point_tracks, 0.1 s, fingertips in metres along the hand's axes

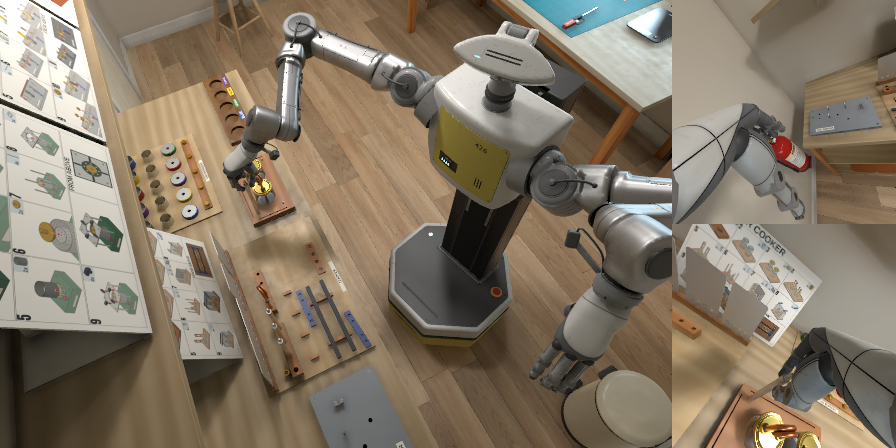R -271 -116 1302, 9 50 86, -91 39 -13, 6, tips 16 36 134, 17 66 136, 7 49 67, -11 47 60. L 378 212 743, 8 51 85, 58 -72 38, 104, tips 9 10 133, 25 -112 135, 6 -113 136, -11 -113 131. Base. Camera 2061, -8 -51 -85
0: (234.1, 160.0, 1.198)
1: (249.7, 183.1, 1.303)
2: (241.8, 186.3, 1.300)
3 thumb: (0.016, 0.036, 0.134)
4 index: (0.017, 0.066, 0.136)
5 middle: (0.007, 0.049, 0.067)
6 ring: (-0.011, 0.047, 0.060)
10: (581.8, 323.7, 0.640)
11: (566.9, 316.7, 0.766)
12: (539.4, 376.2, 0.719)
13 thumb: (0.009, 0.010, 0.133)
14 index: (0.025, -0.112, 0.135)
15 middle: (0.006, -0.113, 0.136)
16 ring: (-0.011, -0.113, 0.131)
base: (0.000, 0.000, 0.000)

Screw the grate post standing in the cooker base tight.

0: (234.1, 159.3, 1.198)
1: (248.8, 181.5, 1.306)
2: (242.2, 187.4, 1.296)
3 thumb: (0.016, 0.034, 0.134)
4 index: (0.017, 0.066, 0.135)
10: (581.5, 324.5, 0.640)
11: (566.6, 317.3, 0.766)
12: (539.1, 376.8, 0.720)
13 thumb: (0.009, 0.010, 0.134)
15 middle: (0.007, -0.112, 0.135)
